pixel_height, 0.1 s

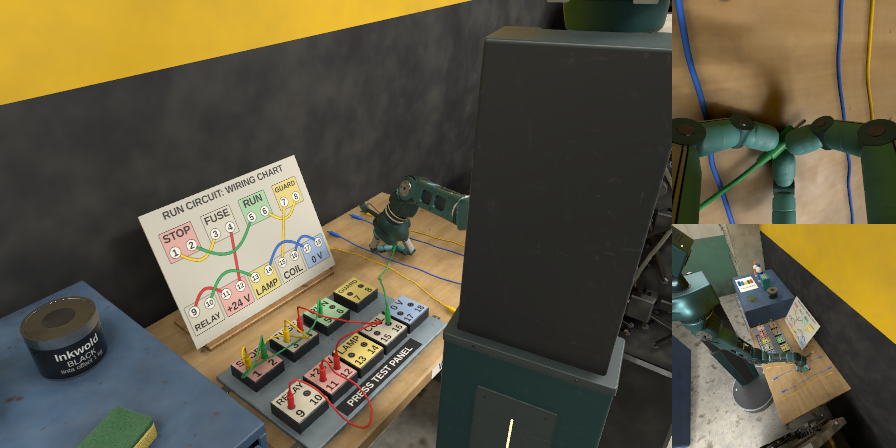R 131 752 1214, 13 87 49, 95 -25 20, 10, tips 0 -14 136, 9 5 133, -13 7 135. Base. Camera 757, -2 48 87, 100 4 0

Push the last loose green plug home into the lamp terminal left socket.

R394245007500500500490t500505497i499499500m506496496
